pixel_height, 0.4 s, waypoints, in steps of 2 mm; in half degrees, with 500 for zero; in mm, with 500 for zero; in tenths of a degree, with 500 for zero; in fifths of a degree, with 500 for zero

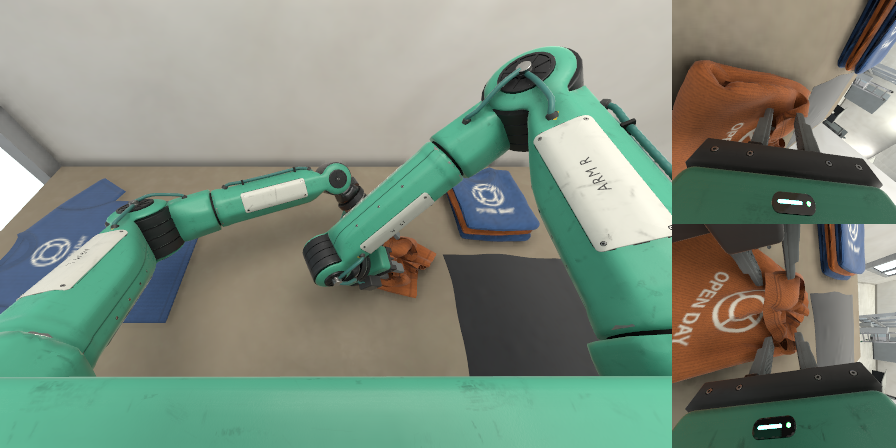R 126 555 294, 68 68 26, 71 -71 0, 32. L 132 557 390, 68 67 -30, 71 -71 0, 32. Base. Head 0 52. Camera 1407, 0 79 61, 100 0 0

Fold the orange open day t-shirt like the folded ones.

R391270426500500500490 L388237425500500500490 B500500500
